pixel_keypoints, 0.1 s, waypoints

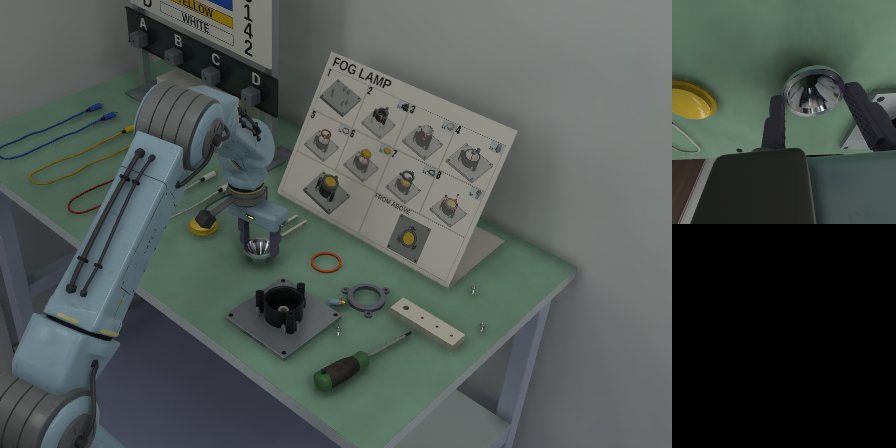R -162 24 1568, -4 80 60, 84 35 -41, 55. Base. Camera 1807, 5 -80 -60

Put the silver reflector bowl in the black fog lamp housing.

R410433497397505496425524499 B500500500
